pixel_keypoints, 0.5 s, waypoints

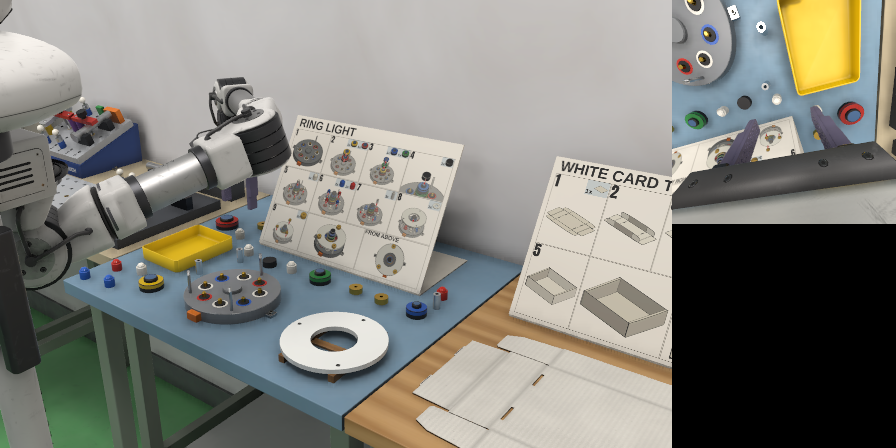R -205 -53 1546, 1 93 38, -74 -24 63, 72. Base. Camera 668, -2 -92 -38

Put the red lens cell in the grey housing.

R384403604400482603376468600
